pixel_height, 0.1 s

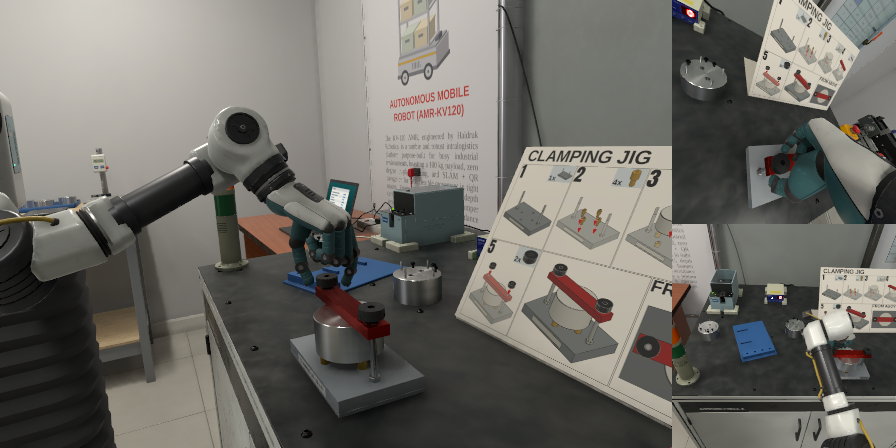R -24 191 610, 1 100 1, 98 0 -22, 24, tips 16 20 124, 15 74 126, 6 44 74, -10 40 65, -21 39 59. Base. Camera 282, -1 19 98, 100 6 0

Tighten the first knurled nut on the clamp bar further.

R326271097500502500499t500500500i500501500m500500500r500500500l500500500 B500500500
